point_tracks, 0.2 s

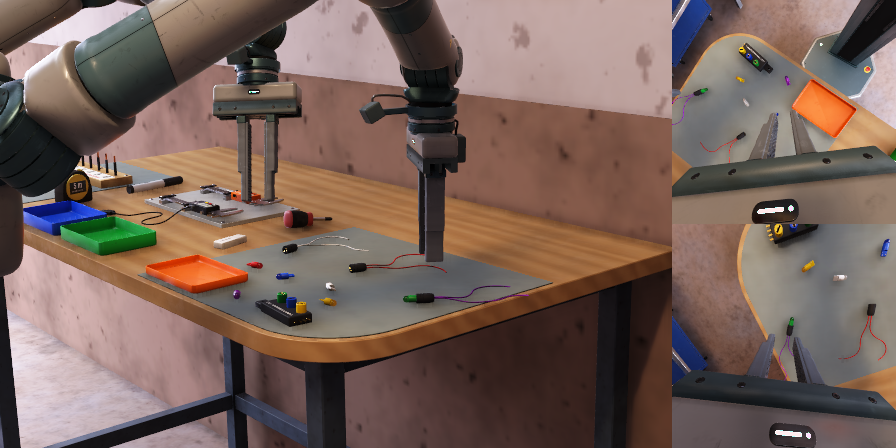R 132 34 1554, 2 97 23, -11 -22 97, 34. L -118 -46 1696, 1 100 -8, -99 2 16, 24. Camera 1333, -3 -97 -24
0: (430.2, 162.6, 1.527)
1: (433.8, 252.7, 1.528)
2: (426.4, 243.2, 1.580)
10: (256.8, 114.4, 1.707)
11: (242.8, 193.0, 1.700)
12: (271.2, 192.3, 1.693)

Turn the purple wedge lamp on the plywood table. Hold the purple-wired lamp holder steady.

0: (429.8, 190.5, 1.548)
1: (433.3, 279.4, 1.550)
2: (427.4, 268.7, 1.602)
10: (238.4, 150.7, 1.670)
11: (225.3, 230.4, 1.648)
12: (255.3, 229.4, 1.649)
